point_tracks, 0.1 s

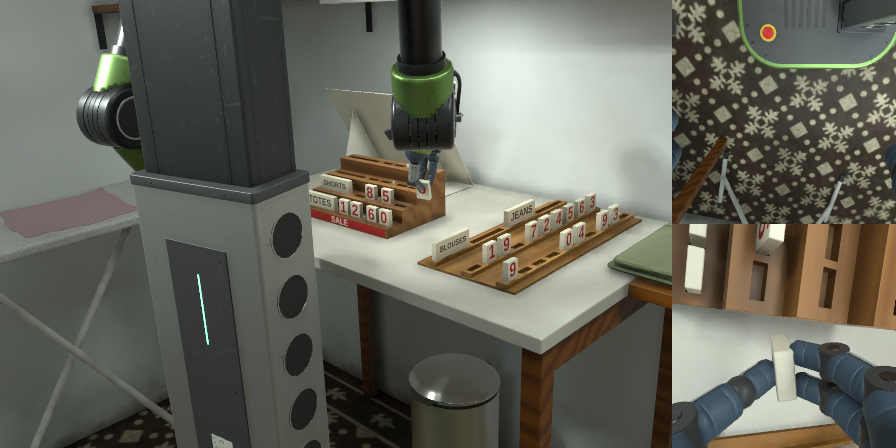R 193 -93 1509, 13 70 71, 48 -66 57, 5, tips 0 -12 144, 12 11 146, -12 11 146. L -200 198 1383, 8 94 34, -66 31 -69, 126, tips 0 75 145, 12 -74 147, -12 -74 147. Base. Camera 1398, -7 -94 -33
0: (419.2, 138.7, 1.425)
1: (419.1, 184.6, 1.502)
2: (423.8, 177.5, 1.516)
3: (0.000, -0.012, 0.144)
4: (0.012, 0.011, 0.146)
5: (-0.012, 0.011, 0.146)
10: (228.8, 266.4, 1.342)
11: (208.9, 335.3, 1.333)
12: (263.1, 306.0, 1.434)
13: (0.000, 0.075, 0.145)
14: (0.012, -0.074, 0.147)
15: (-0.012, -0.074, 0.147)
base: (0.000, 0.000, 0.000)

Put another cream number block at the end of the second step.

0: (399.7, 134.0, 1.462)
1: (401.6, 180.7, 1.534)
2: (406.8, 176.0, 1.544)
3: (0.000, 0.015, 0.129)
4: (0.012, -0.011, 0.135)
5: (-0.012, -0.013, 0.134)
